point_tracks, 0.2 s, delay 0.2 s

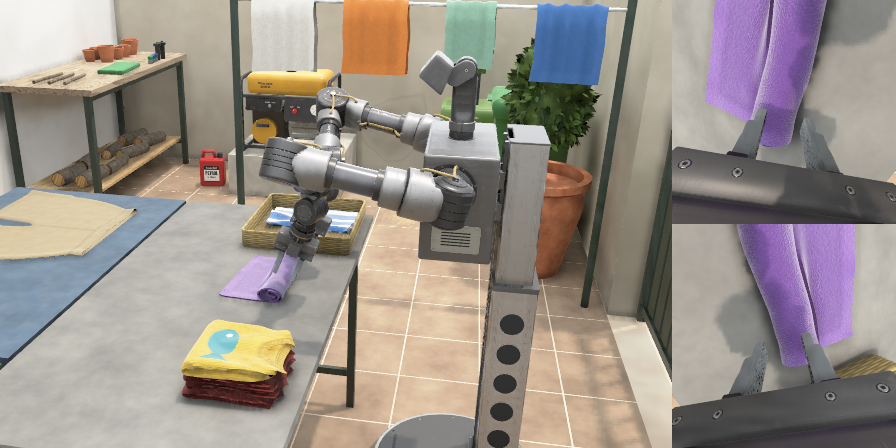R -108 71 2122, -38 86 35, -91 -42 3, 42. L -139 132 1972, -36 82 45, 92 40 0, 41. Base. Camera 923, 1 -93 -37
0: (313.4, 212.1, 2.081)
1: (307.9, 251.5, 2.121)
2: (289.0, 242.8, 2.123)
10: (298.9, 235.4, 1.919)
11: (294.6, 275.4, 1.973)
12: (274.1, 266.5, 1.972)
base: (0.000, 0.000, 0.000)

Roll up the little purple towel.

0: (312.9, 212.8, 2.082)
1: (307.4, 252.2, 2.122)
2: (288.5, 243.5, 2.124)
10: (299.0, 236.2, 1.920)
11: (294.7, 276.2, 1.973)
12: (274.3, 267.4, 1.973)
